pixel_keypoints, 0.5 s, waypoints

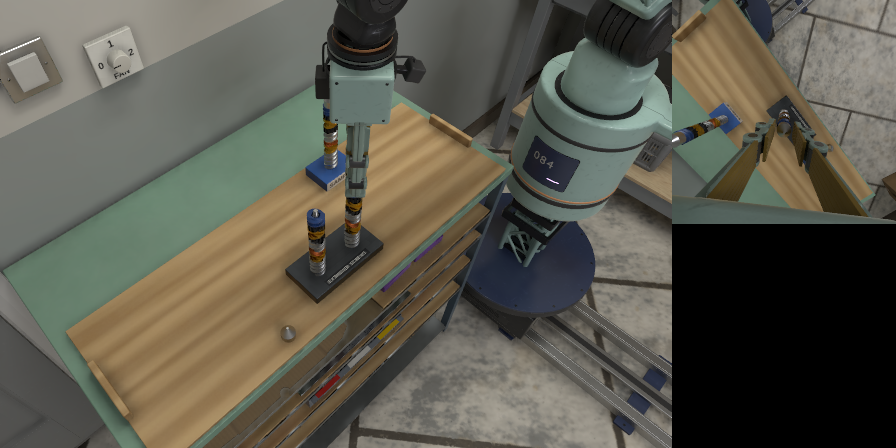R 33 -81 852, 0 60 80, -2 80 -60, 35. Camera 858, 0 -60 -80

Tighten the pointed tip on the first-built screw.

R521343499514414492522436507
